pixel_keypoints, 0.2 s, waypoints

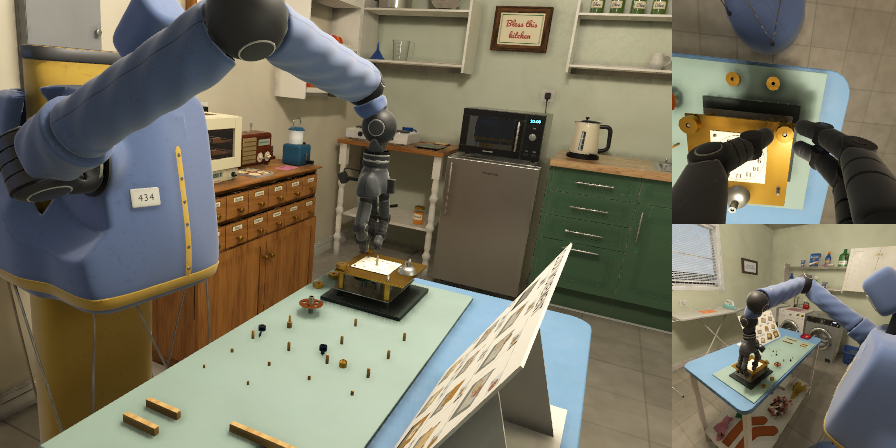R 74 41 1248, -8 96 27, 42 -21 88, 26, tips 0 -25 176, 15 24 178, -15 23 178. Base. Camera 472, 8 -96 -26

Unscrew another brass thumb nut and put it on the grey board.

R536450500524527506536523494t500500500i500500500m500500500 B500500500
